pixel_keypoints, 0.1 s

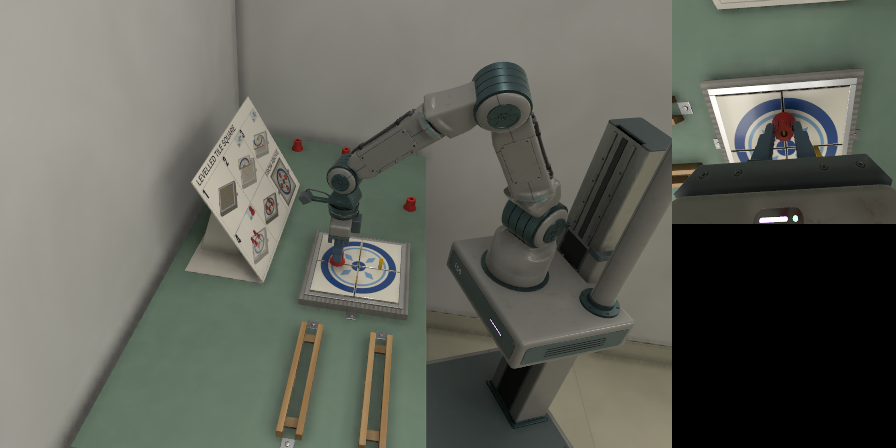R 5 68 1284, -8 78 62, 12 -61 78, 26. Base. Camera 915, 7 -78 -62

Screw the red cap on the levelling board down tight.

R505481499499547503503535495 B500500500
